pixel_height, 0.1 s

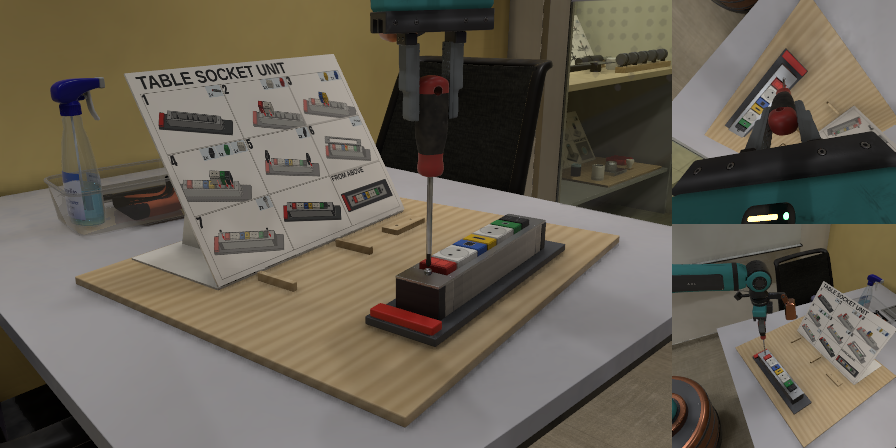R 93 87 655, 0 100 0, -96 0 -27, 31. Camera 335, -1 30 95, 100 3 0

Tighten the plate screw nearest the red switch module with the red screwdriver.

R429105248500434500469
